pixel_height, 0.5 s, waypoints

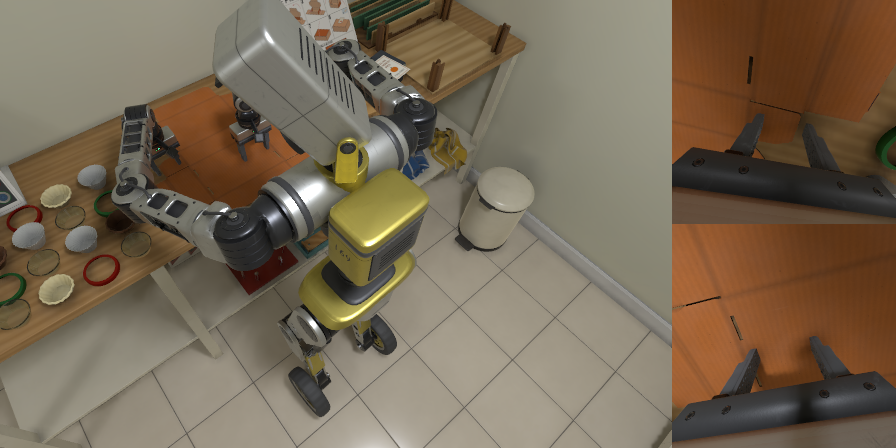R -232 992 917, 0 100 0, -78 0 -63, 70. L -481 979 842, 1 99 10, -78 7 -62, 55. Base. Camera 1007, 1 84 55, 100 -2 0

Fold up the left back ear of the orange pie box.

R255153001500500500500 L167166019498500500500 B500500500
